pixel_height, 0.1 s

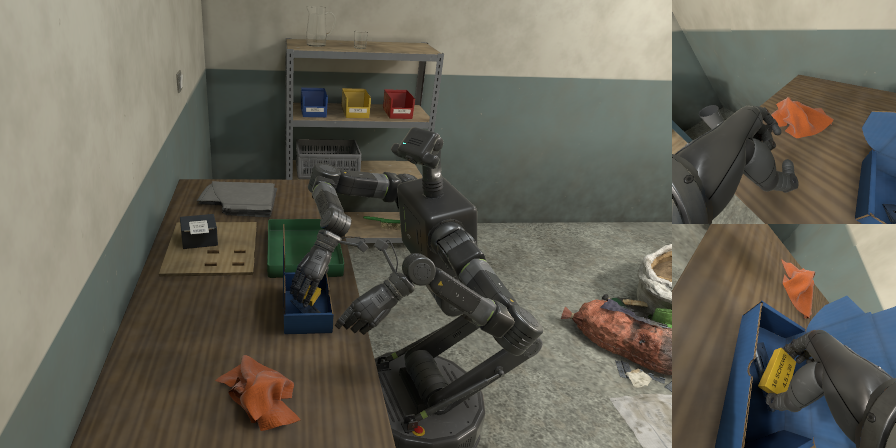R -36 906 1318, -24 97 8, -32 0 -95, 68, tips 15 7 124, 21 93 128, 4 87 126, -13 88 122, -28 90 109. L 58 814 1068, -51 82 24, 57 11 82, 27, tips 16 -18 107, 16 -76 107, 6 -44 74, -10 -40 66, -21 -39 60. Base. Camera 967, 2 46 89, 100 -4 0

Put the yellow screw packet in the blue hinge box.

R309298041500500500485t500509500i500501500m500495499r500500500 L344321154500500500501t501500499i500500500m500500500l501500500 B500500500
